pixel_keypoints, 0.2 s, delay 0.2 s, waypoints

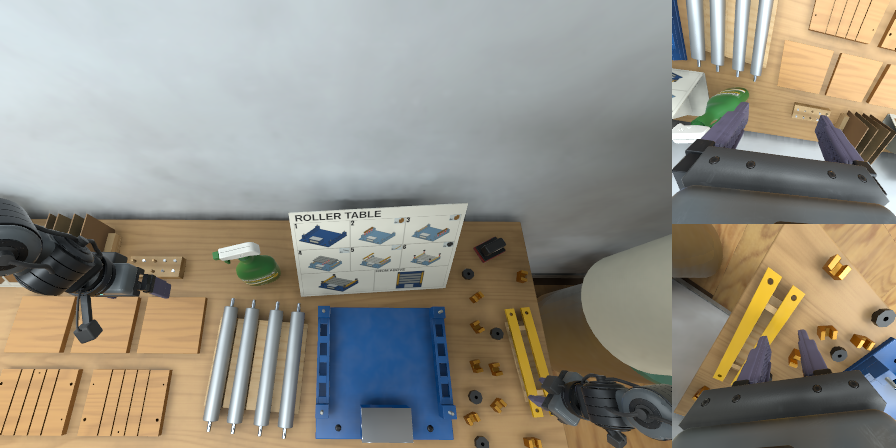R 489 400 782, 0 37 93, -66 70 -27, 40. L -390 131 649, 0 37 93, -100 0 0, 94. Base. Head 0 69. Camera 964, 0 -36 -93

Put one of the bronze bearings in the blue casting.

R737778495707748497699783494 L262579500274598500332597501 B500500500
